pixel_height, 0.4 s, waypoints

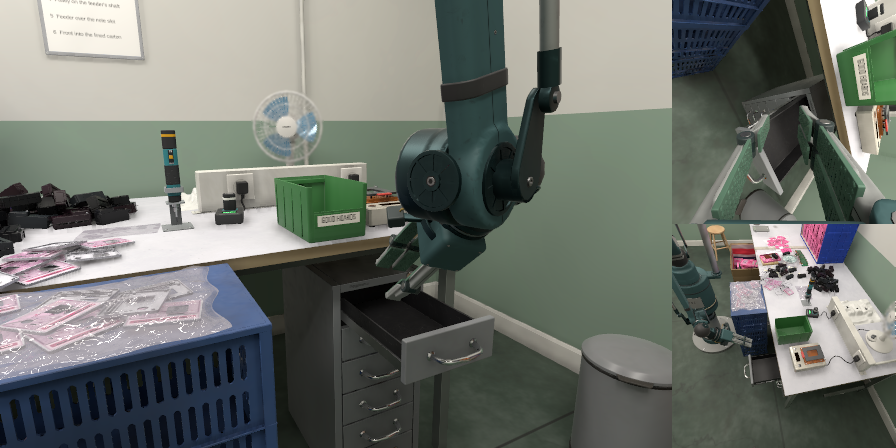R 105 250 687, -33 68 66, 4 -69 73, 50. Camera 467, 0 22 98, 100 2 0

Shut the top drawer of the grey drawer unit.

R473318148509480478500
